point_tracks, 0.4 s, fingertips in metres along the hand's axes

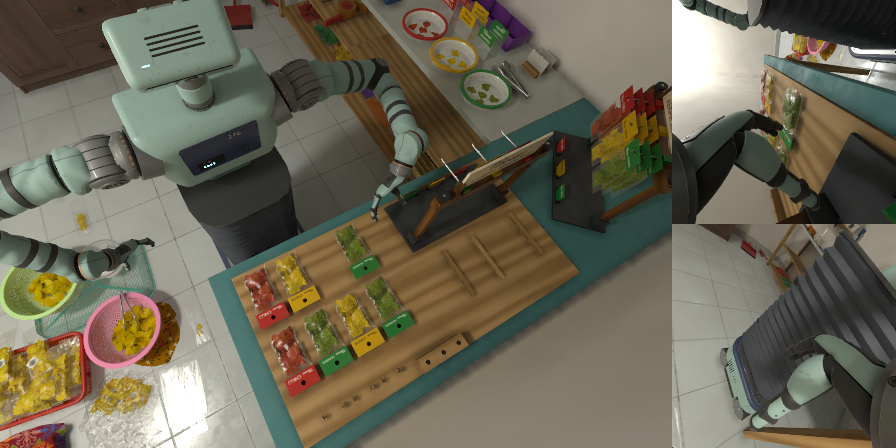R -639 103 1079, -4 42 91, 49 -79 38, 81, tips 13 -10 103, 18 89 104, 3 90 105. L 159 -40 989, 25 81 53, 89 -41 21, 81, tips 13 13 102, 18 -92 103, 3 -92 104. Base. Camera 1749, 4 -41 -91
0: (117.5, 241.3, 0.970)
1: (126.7, 267.8, 1.059)
2: (148.8, 242.3, 1.098)
3 thumb: (0.013, -0.010, 0.103)
4 index: (0.018, 0.089, 0.104)
5 middle: (0.003, 0.090, 0.105)
10: (381.3, 173.7, 0.925)
11: (402.8, 202.7, 0.999)
12: (373.9, 216.4, 0.978)
13 thumb: (0.013, 0.013, 0.102)
14 index: (0.018, -0.092, 0.103)
15 middle: (0.003, -0.092, 0.104)
base: (0.000, 0.000, 0.000)

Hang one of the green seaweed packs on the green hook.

0: (117.5, 241.3, 0.969)
1: (126.8, 267.8, 1.059)
2: (148.9, 242.3, 1.098)
10: (365.0, 194.2, 0.894)
11: (381.6, 216.6, 0.995)
12: (352.2, 230.5, 0.973)
